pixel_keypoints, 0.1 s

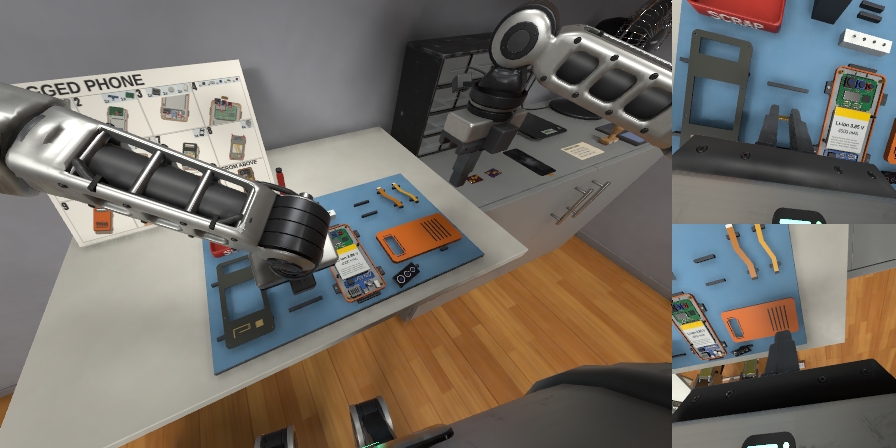R 223 -83 443, 0 68 74, 91 -30 28, 0. L -72 85 429, -15 36 92, 92 -28 27, 16. Base. Head -15 47. Camera 410, 0 -68 -74

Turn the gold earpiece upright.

R651331500615434499626429502 L451518545466565506450574509 B500500500 E499500
